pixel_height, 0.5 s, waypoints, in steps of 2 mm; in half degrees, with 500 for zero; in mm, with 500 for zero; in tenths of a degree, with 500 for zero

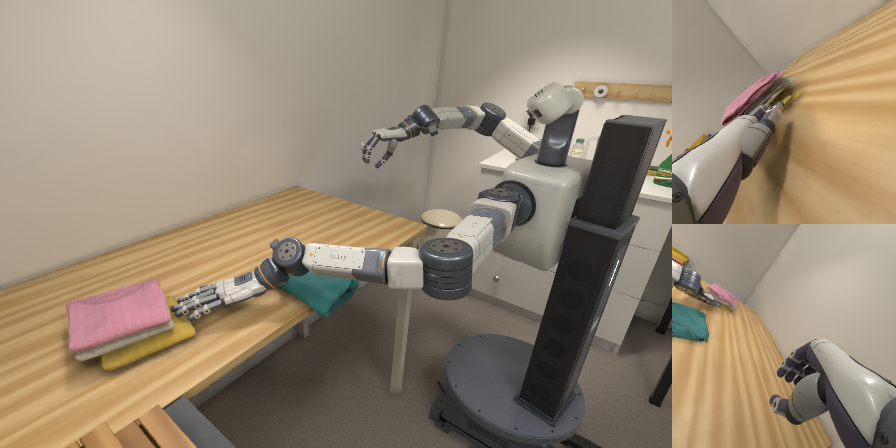R 121 327 1180, -46 88 -14, -84 -48 -27, 27, tips 15 26 124, 21 67 125, 4 68 126, -12 68 122, -27 70 109. L -254 560 686, -34 94 -9, 90 35 26, 31, tips 55 -104 74, 27 -145 95, 4 -156 100, -18 -146 95, -40 -122 85. Base. Camera 1315, 0 42 91, 100 -1 0

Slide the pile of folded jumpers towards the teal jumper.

R371161493500500500499t500500500i500500500m500500500r500500500l500499500 L227320373501500497498t500500500i500503503m501502497r500502502l500500500 B500500500
